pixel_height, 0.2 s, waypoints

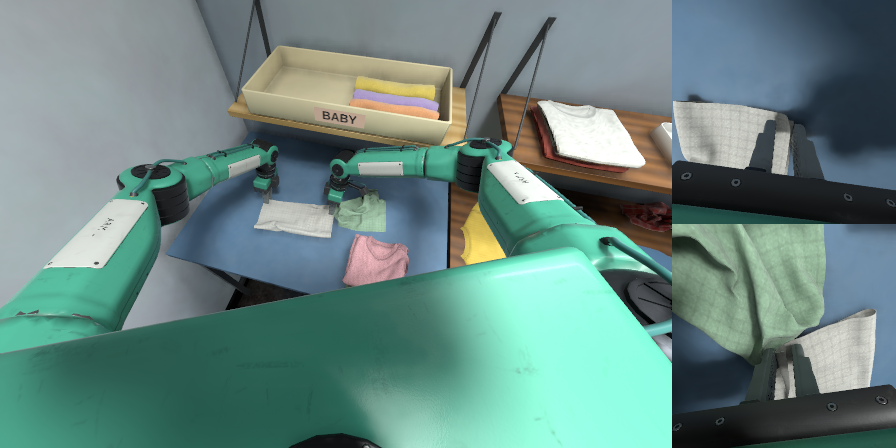R -14 721 479, -19 97 -17, -20 -21 -96, 18. L -272 726 535, -17 97 -20, 19 23 95, 18. Base. Camera 746, 0 87 50, 100 0 0

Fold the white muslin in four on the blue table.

R332207034502500500500 L266196029500500500500 B500500500
